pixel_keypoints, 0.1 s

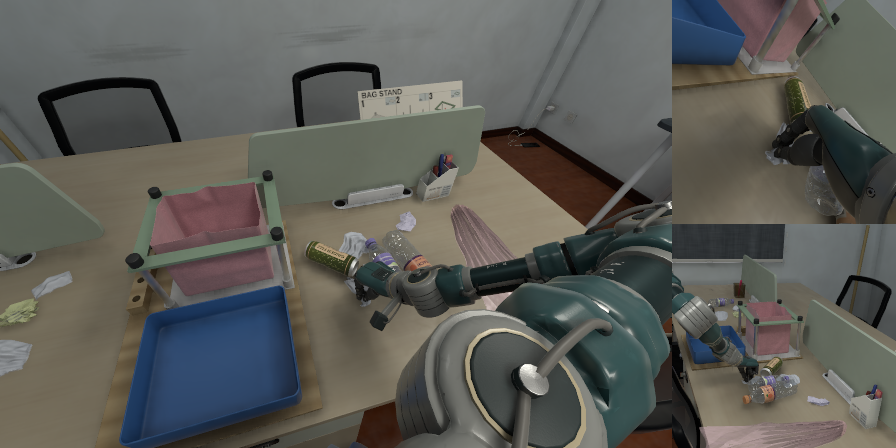R 69 178 719, -11 59 80, -63 -66 40, 0, tips 15 39 126, 25 48 125, 9 51 127, -10 40 61, -21 40 55. Base. Head -50 45. Camera 1404, 0 -71 -71

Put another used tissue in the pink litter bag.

R536572501530610499522598503t501524491i496490496m497488493r500500497l500499499 B500500500 E500500
